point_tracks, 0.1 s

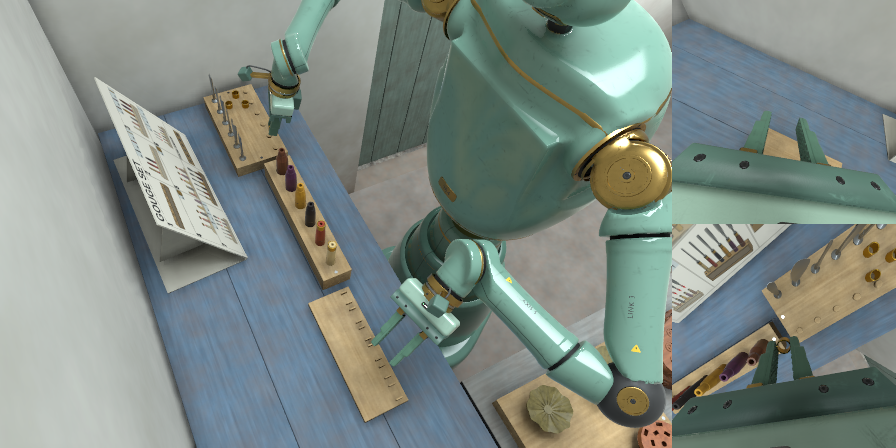R -150 -233 1197, -27 53 81, -11 -85 52, 18. L 90 218 872, -64 74 20, -65 -67 36, 36. Base. Camera 1814, 6 -52 -85
0: (281.4, 88.0, 1.100)
1: (272.7, 131.5, 1.187)
2: (271.9, 119.6, 1.207)
10: (434.0, 299.5, 0.847)
11: (375.8, 336.2, 0.881)
12: (398.0, 360.5, 0.862)
base: (0.000, 0.000, 0.000)

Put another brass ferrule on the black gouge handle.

0: (290.4, 98.5, 1.066)
1: (280.7, 139.7, 1.157)
2: (280.2, 133.1, 1.168)
10: (434.0, 299.5, 0.847)
11: (375.8, 336.1, 0.881)
12: (397.9, 360.5, 0.862)
